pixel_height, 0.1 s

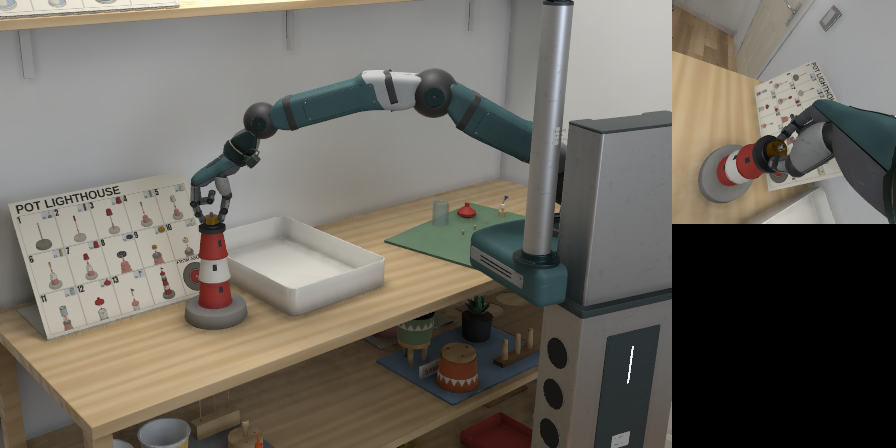R -266 595 1727, 0 100 2, -100 0 5, 13, tips 12 27 125, 19 65 126, 6 45 69. Base. Camera 833, 0 33 94, 100 0 0

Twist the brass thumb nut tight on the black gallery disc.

R210215237500500500487t505499500i496501500m500500499 B500500500
